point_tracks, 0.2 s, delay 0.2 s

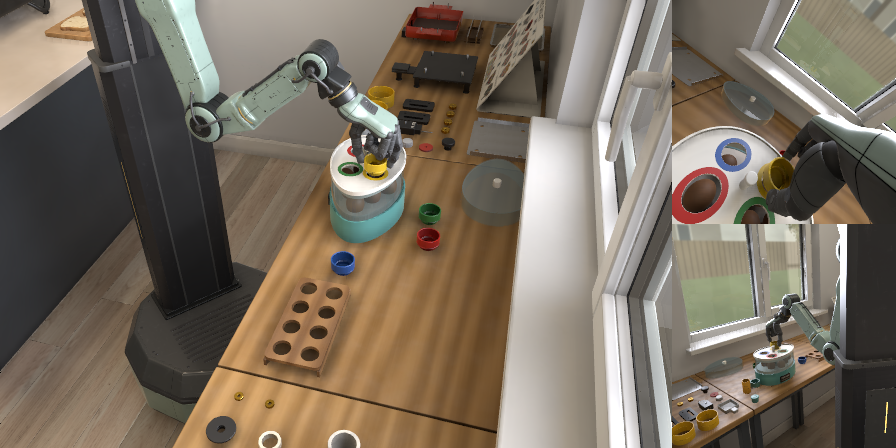R 90 -147 1409, 1 77 64, 95 18 -24, 30, tips 20 23 148, 19 89 150, 8 54 76, -14 51 67. Base. Camera 957, -1 -78 -63
0: (376.4, 110.9, 1.333)
1: (364.3, 156.3, 1.415)
2: (385.7, 159.7, 1.403)
3: (0.020, 0.023, 0.148)
4: (0.019, 0.089, 0.150)
5: (0.008, 0.054, 0.076)
6: (-0.014, 0.051, 0.067)
base: (0.000, 0.000, 0.000)

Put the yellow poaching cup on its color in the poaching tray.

0: (376.3, 116.5, 1.342)
1: (367.6, 161.8, 1.422)
2: (382.2, 164.1, 1.414)
3: (0.021, 0.036, 0.146)
4: (0.021, 0.077, 0.148)
